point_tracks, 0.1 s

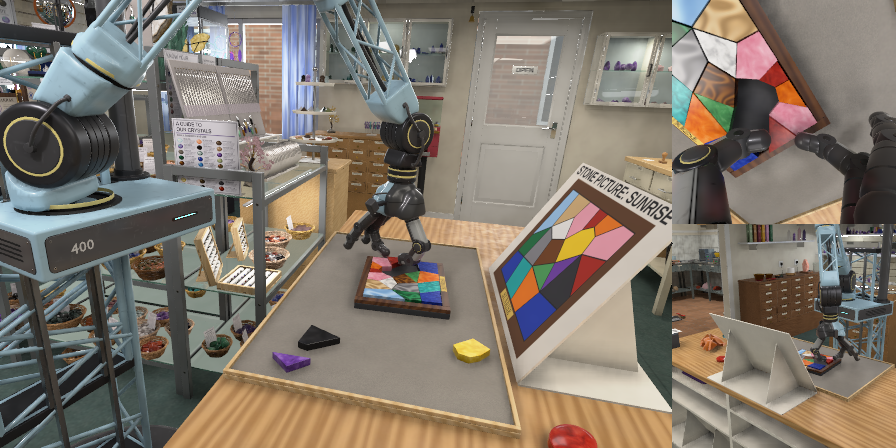R 127 76 922, -5 95 32, -67 -27 69, 28, tips 0 -28 158, 30 113 166, 0 23 160, -30 113 166. Camera 383, 4 -95 -30
0: (397.6, 205.5, 0.884)
1: (400.6, 260.9, 0.906)
2: (384.2, 253.9, 0.939)
3: (0.000, -0.028, 0.158)
4: (0.030, 0.113, 0.166)
5: (0.000, 0.023, 0.160)
6: (-0.030, 0.113, 0.166)

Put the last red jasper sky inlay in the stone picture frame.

0: (397.6, 205.5, 0.884)
1: (400.6, 260.9, 0.906)
2: (384.1, 253.8, 0.939)
3: (0.000, -0.029, 0.158)
4: (0.030, 0.114, 0.166)
6: (-0.030, 0.114, 0.166)
